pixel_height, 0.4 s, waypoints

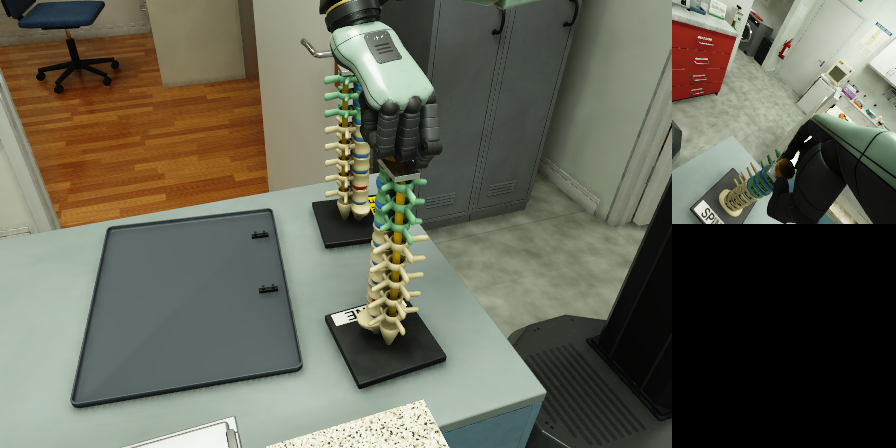R 74 346 595, 0 100 -1, 53 0 -85, 17, tips 22 31 129, 23 82 131, 8 53 89, -13 48 79. Base. Camera 686, 0 60 80, 100 0 0

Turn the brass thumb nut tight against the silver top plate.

R391159339500500500493t500503500i500495500m500500500r500500500 B500500500
